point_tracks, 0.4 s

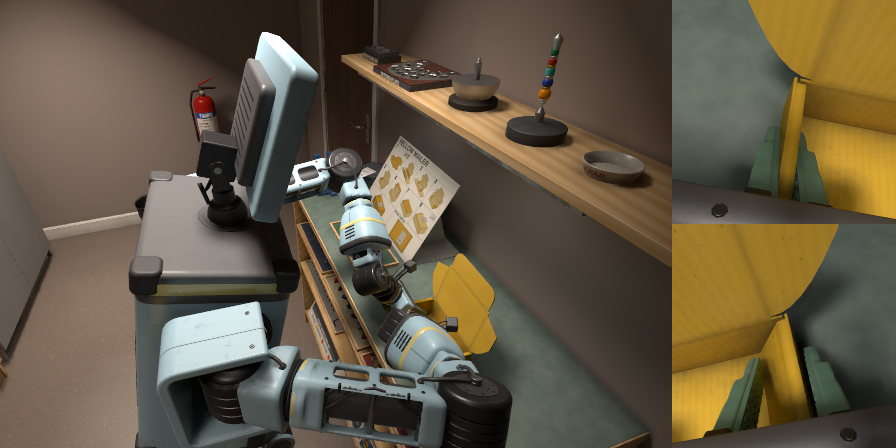R 278 320 974, 71 48 52, 23 54 -81, 36. L 228 236 1127, 68 48 55, 25 55 -80, 9. Base. Camera 848, -3 -83 -55
0: (422.8, 342.1, 0.911)
1: (447.9, 349.4, 0.996)
2: (459.0, 368.6, 0.951)
10: (391.9, 292.7, 1.061)
11: (420.9, 313.7, 1.115)
12: (416.5, 306.1, 1.138)
base: (0.000, 0.000, 0.000)

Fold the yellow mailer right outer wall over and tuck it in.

0: (423.6, 343.7, 0.912)
1: (448.6, 350.9, 0.997)
2: (459.7, 370.1, 0.952)
10: (391.7, 296.7, 1.067)
11: (420.4, 315.3, 1.126)
12: (417.3, 309.6, 1.142)
